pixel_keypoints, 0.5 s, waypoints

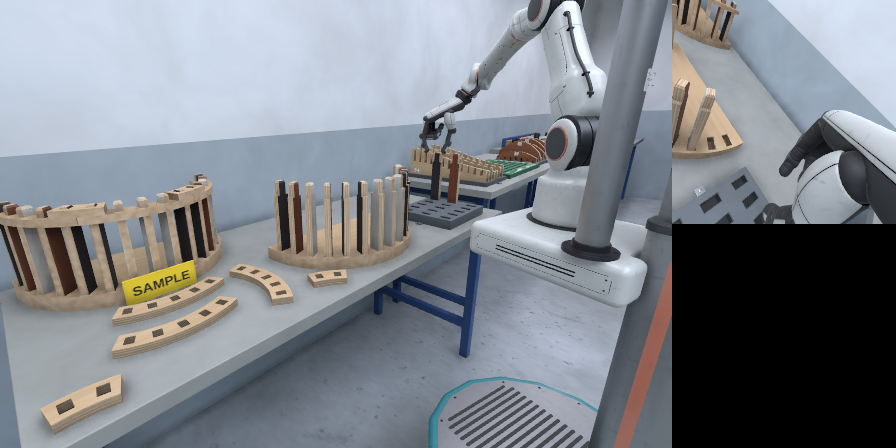R 387 -295 1353, -1 95 32, -94 -11 31, 24, tips 21 35 177, 21 99 178, 9 62 105, -14 57 94, -31 56 84. Base. Camera 402, -2 -95 -31

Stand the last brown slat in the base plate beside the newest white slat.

R624338576624383571617382576t500501500i500499500m500500499r500500500l500500500 B500500500
